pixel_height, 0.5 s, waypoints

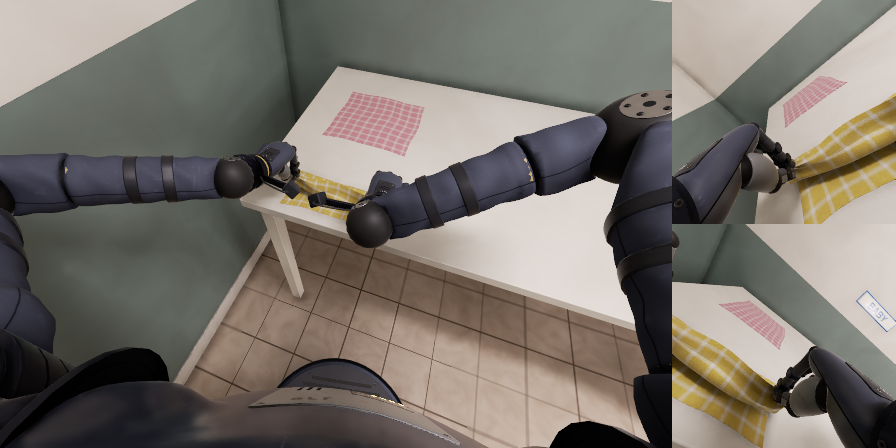R 100 483 392, 13 93 34, 34 -37 86, 0, tips 16 40 124, 21 47 125, 8 49 126, -13 47 122, -28 49 109. L -106 486 481, 13 93 34, -34 37 -87, 0, tips 16 -38 125, 23 -49 125, 8 -48 126, -13 -47 122, -28 -49 109. Base. Head 8 56. Camera 554, 0 83 56, 100 0 0

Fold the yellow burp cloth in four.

R375210048502500499500t504533483i497482491m497489493r500501500 L291182048503500499500t503463481i496520490m497509495r500500500l500500500 B500500500
